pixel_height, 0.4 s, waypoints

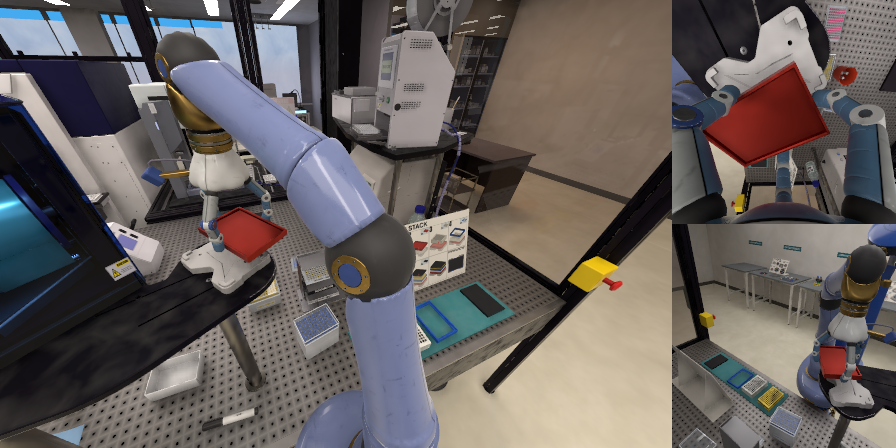R -201 249 364, -6 100 5, 5 -4 100, 95, tips 0 -62 146, 41 20 147, -52 29 146. Base. Camera 764, 0 57 82, 100 0 0

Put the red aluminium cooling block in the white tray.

R226226512498500498485t500523499i492491499m521478497 B500500500
